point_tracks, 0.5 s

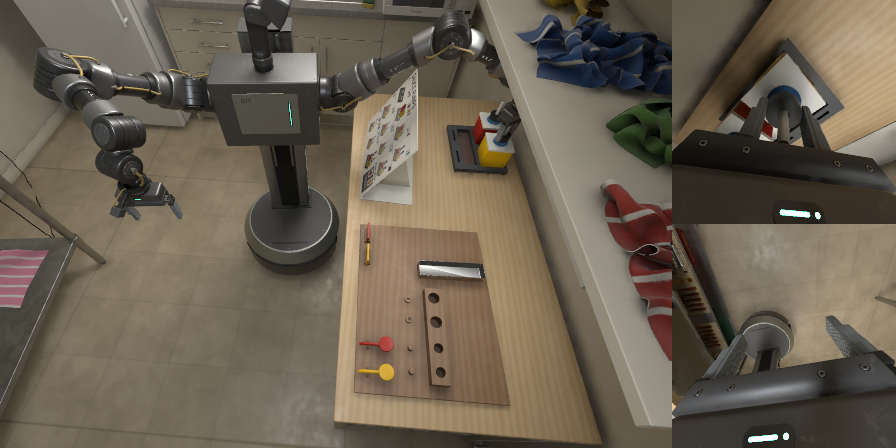R -518 -26 953, -2 55 84, -100 3 -4, 110. L 608 -321 1187, -2 55 84, -88 39 -28, 44. Base. Camera 949, 2 -55 -84
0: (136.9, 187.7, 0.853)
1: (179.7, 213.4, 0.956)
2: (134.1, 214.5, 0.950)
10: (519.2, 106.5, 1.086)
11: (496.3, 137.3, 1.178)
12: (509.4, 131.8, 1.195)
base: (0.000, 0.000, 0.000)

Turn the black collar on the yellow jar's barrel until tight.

10: (519.2, 106.8, 1.086)
11: (496.1, 131.1, 1.197)
12: (509.7, 138.3, 1.177)
